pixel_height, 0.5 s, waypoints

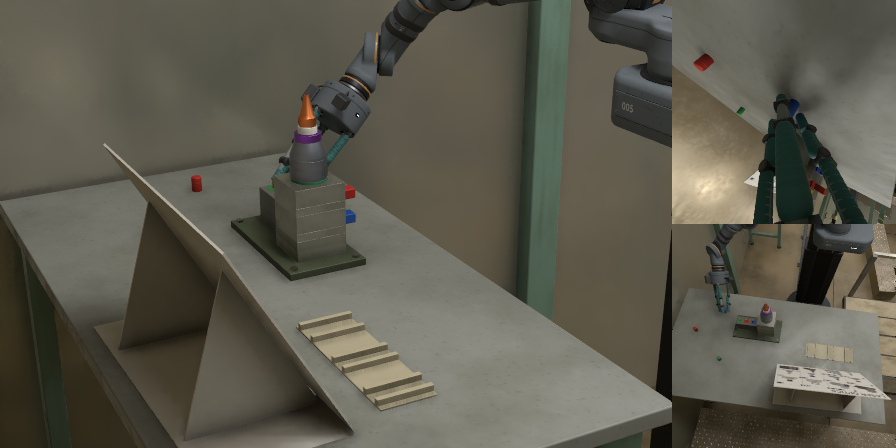R -101 689 1898, -58 68 -46, 53 74 42, 39. Camera 719, -1 38 93, 100 2 0

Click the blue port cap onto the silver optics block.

R287183029500501500461
